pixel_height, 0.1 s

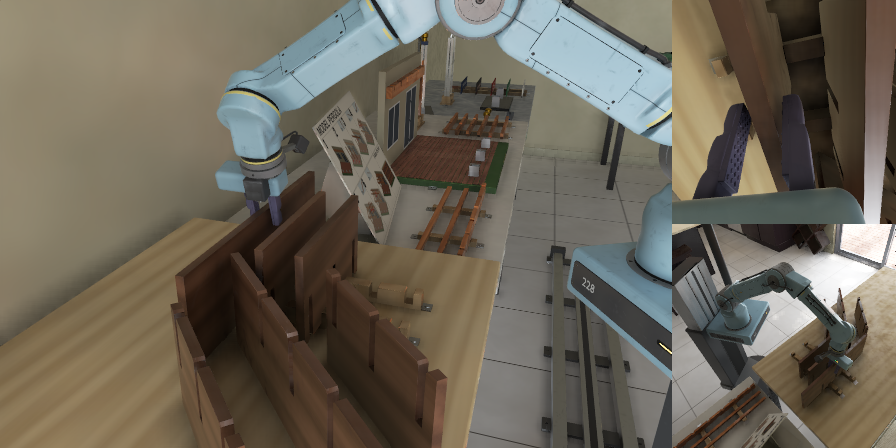R -100 351 858, 9 97 25, 94 0 -33, 26. Base. Camera 482, 0 39 92, 100 0 0

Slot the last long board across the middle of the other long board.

R272225114500500501500 B500500500
